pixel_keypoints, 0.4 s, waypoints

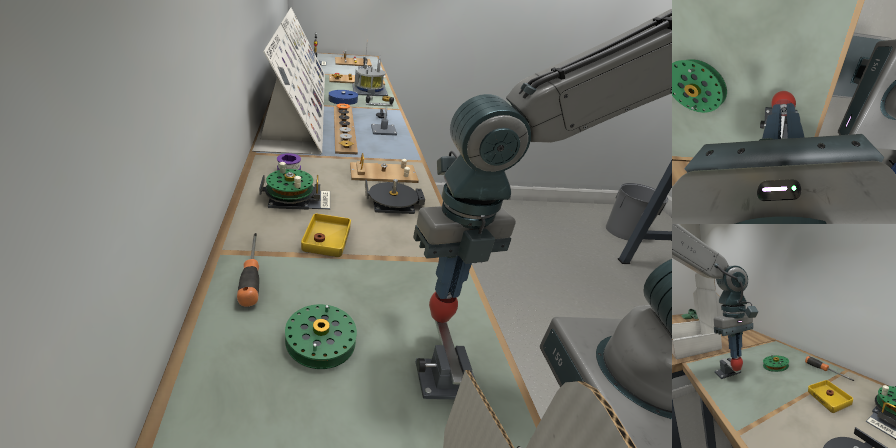R 156 87 585, -5 84 55, 98 -7 20, 8. Camera 1348, 6 -83 -55

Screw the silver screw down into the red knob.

R630483500603586516618598486
